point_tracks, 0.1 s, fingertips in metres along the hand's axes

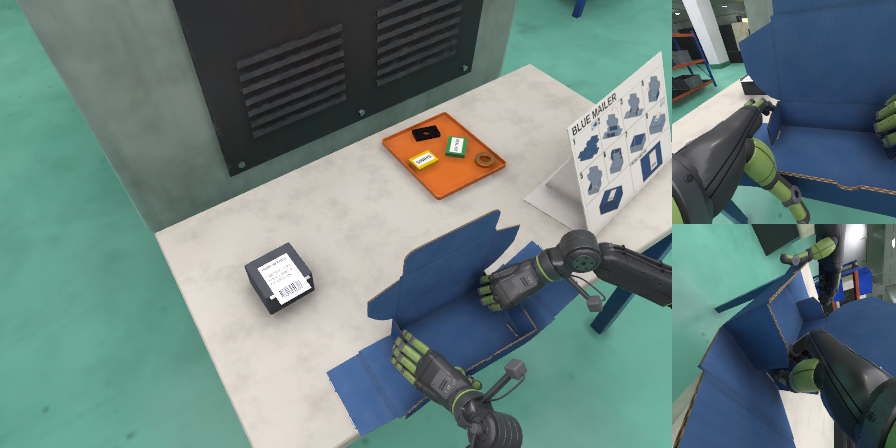R 345 166 1075, -20 28 94, -84 44 -31, 0, tips 16 42 124, 21 55 126, 4 52 125, -13 50 121, -28 49 108. L 208 268 973, 20 4 98, 83 53 -19, 96, tips 15 36 106, 21 -130 107, 4 -131 108, -13 -131 104, -31 -125 83. Base. Camera 989, -6 -63 -77
0: (522.1, 289.9, 0.963)
1: (495.0, 296.0, 1.078)
2: (488.3, 300.5, 1.072)
3 thumb: (0.016, 0.042, 0.124)
4 index: (0.021, 0.055, 0.126)
5 middle: (0.004, 0.052, 0.125)
6 ring: (-0.013, 0.050, 0.121)
7 little: (-0.028, 0.049, 0.108)
10: (439.9, 373.0, 0.856)
11: (464.7, 374.6, 0.962)
12: (414.1, 340.9, 0.984)
13 thumb: (0.015, 0.036, 0.106)
14 index: (0.021, -0.130, 0.107)
15 middle: (0.004, -0.131, 0.108)
16 ring: (-0.013, -0.131, 0.104)
17 little: (-0.031, -0.125, 0.083)
base: (0.000, 0.000, 0.000)

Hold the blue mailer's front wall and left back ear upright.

0: (520.9, 291.9, 0.971)
1: (495.1, 298.4, 1.086)
2: (488.3, 302.9, 1.080)
3 thumb: (0.017, 0.074, 0.107)
4 index: (0.019, 0.032, 0.114)
5 middle: (0.005, 0.040, 0.120)
6 ring: (-0.012, 0.049, 0.120)
7 little: (-0.027, 0.048, 0.109)
10: (433.3, 368.6, 0.867)
11: (464.5, 373.1, 0.966)
12: (413.1, 341.5, 0.999)
14 index: (0.021, -0.129, 0.107)
